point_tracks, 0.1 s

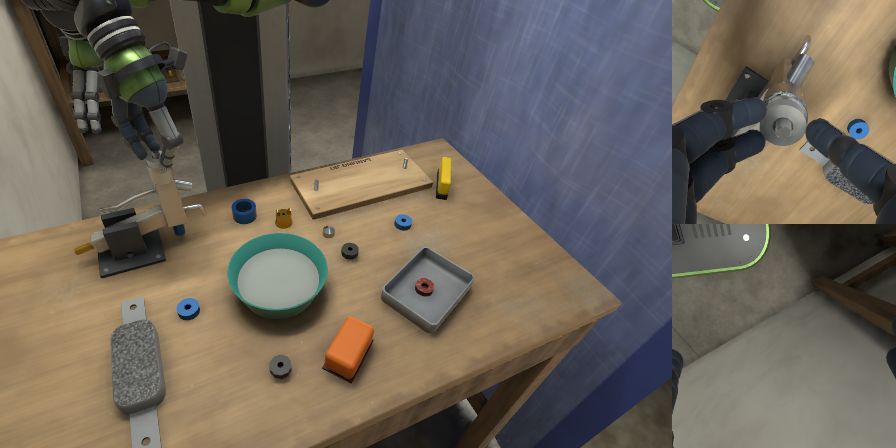R -451 -222 840, -6 83 56, 4 56 -82, 126, tips 0 -75 146, 12 74 147, -12 74 147. L -263 -106 626, -6 71 70, 81 45 -39, 25, tips 0 23 145, 12 -19 145, -12 -19 146. Camera 563, 6 -71 -70
0: (87.7, 44.5, 0.773)
1: (118.2, 97.4, 0.901)
2: (87.9, 123.4, 0.780)
3: (0.000, -0.075, 0.146)
4: (0.012, 0.074, 0.147)
5: (-0.012, 0.074, 0.147)
10: (132.4, 71.6, 0.543)
11: (164.4, 156.5, 0.618)
12: (144.7, 144.8, 0.635)
13: (0.000, 0.023, 0.145)
14: (0.012, -0.019, 0.145)
15: (-0.012, -0.019, 0.146)

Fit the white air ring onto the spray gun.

0: (87.8, 44.5, 0.773)
1: (118.3, 97.4, 0.901)
2: (88.0, 123.5, 0.780)
10: (130.9, 65.4, 0.537)
11: (163.4, 151.9, 0.612)
12: (143.6, 140.2, 0.629)
13: (0.000, 0.022, 0.145)
14: (0.012, -0.020, 0.145)
15: (-0.012, -0.020, 0.146)
